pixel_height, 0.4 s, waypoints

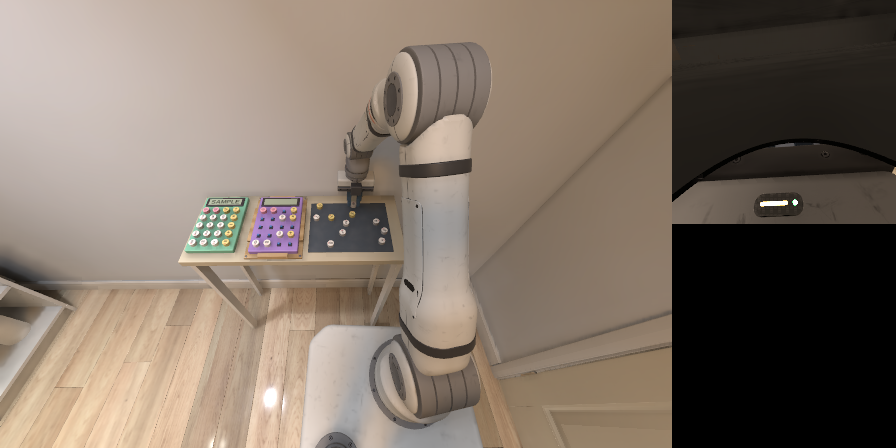R 60 602 563, 0 100 0, 100 0 0, 19. Camera 628, 0 79 61, 100 0 0

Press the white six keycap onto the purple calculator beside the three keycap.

R345195067500459499490
